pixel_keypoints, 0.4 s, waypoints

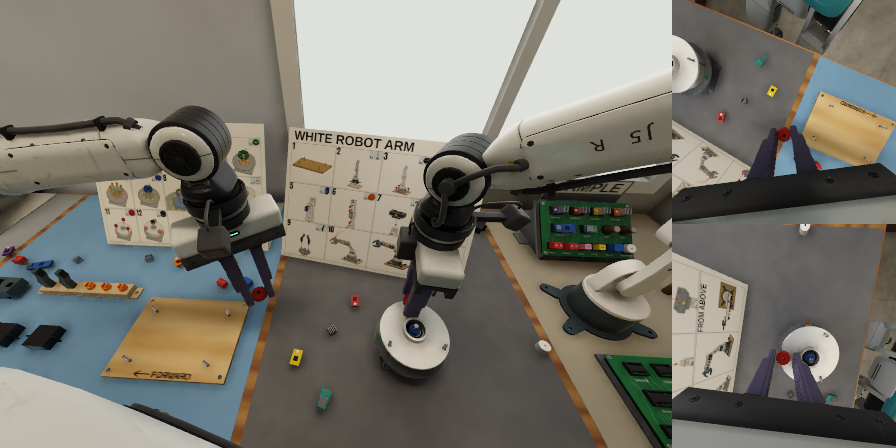R 130 132 439, 0 72 69, -16 68 -71, 31. L -130 115 425, 6 76 65, -89 34 -31, 24. Base. Head 18 44. Camera 492, 0 -72 -69

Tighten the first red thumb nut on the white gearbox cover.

R591545500563595494584628507 L400524500416604509429596492 B500500500 E500500
